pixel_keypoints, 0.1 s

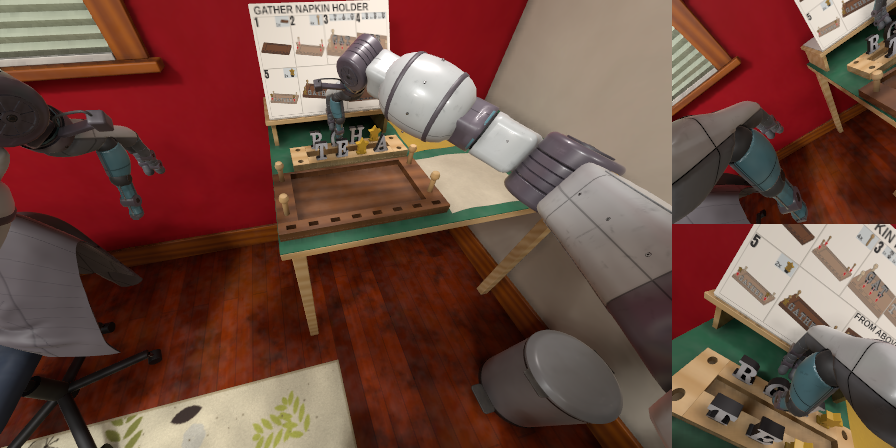R 2 -306 778, -2 61 79, -24 -77 59, 31, tips 22 32 153, 30 84 155, 5 84 154. L -397 -77 504, 0 67 75, 23 73 -65, 119, tips 22 14 152, 30 -130 154, 6 -130 154. Base. Camera 460, 0 -67 -75

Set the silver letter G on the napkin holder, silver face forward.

R500298499502362503498352495t500504500i500495500m501497500 L269362500 B500500500
